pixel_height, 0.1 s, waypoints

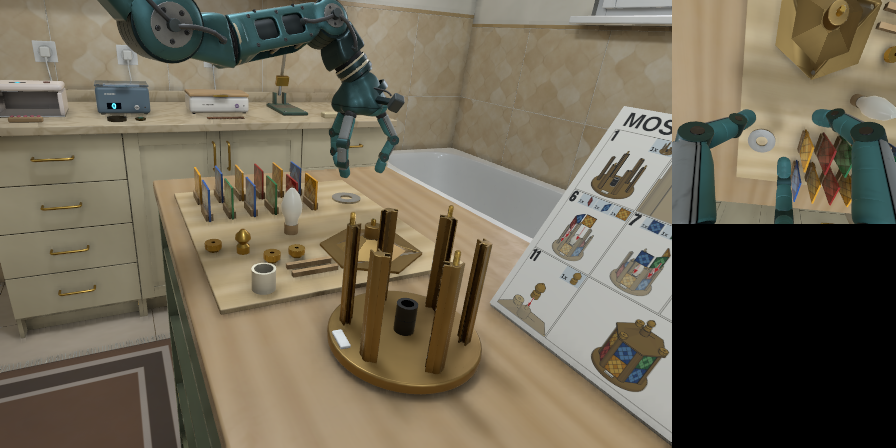R 49 216 797, 0 100 -4, -99 0 -11, 75, tips 0 -46 152, 40 23 153, -40 23 153. Base. Camera 324, 3 39 92, 100 -7 0

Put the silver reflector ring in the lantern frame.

R350165090504473501501t500500500i501501500m500500500 B500500501
